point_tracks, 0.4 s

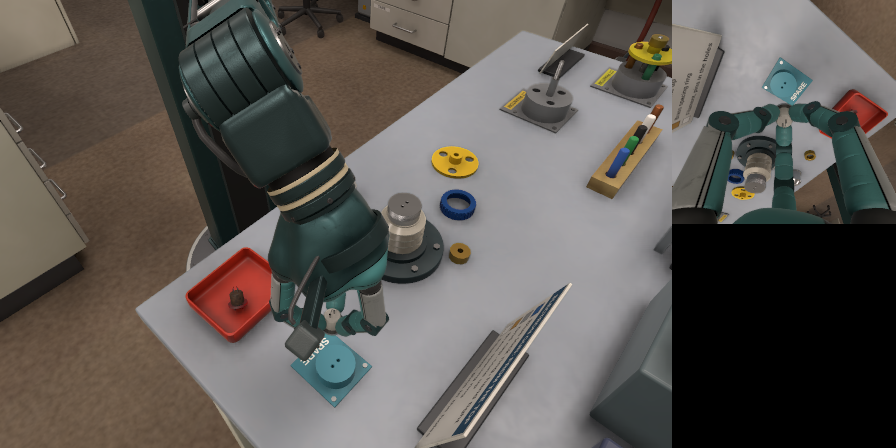R -3 89 439, 2 67 74, -77 -46 43, 12, tips 0 -14 152, 13 7 152, -12 7 153. Base. Camera 516, -2 -67 -74
0: (328.4, 234.2, 0.349)
1: (344.3, 322.8, 0.432)
2: (319.5, 304.9, 0.445)
3: (0.000, -0.014, 0.152)
4: (0.013, 0.007, 0.152)
5: (-0.012, 0.007, 0.153)
base: (0.000, 0.000, 0.000)

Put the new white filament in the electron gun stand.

0: (326.5, 197.9, 0.319)
1: (339.2, 297.2, 0.404)
2: (322.1, 285.4, 0.413)
3: (0.000, 0.001, 0.145)
4: (-0.004, -0.003, 0.141)
5: (0.008, -0.004, 0.140)
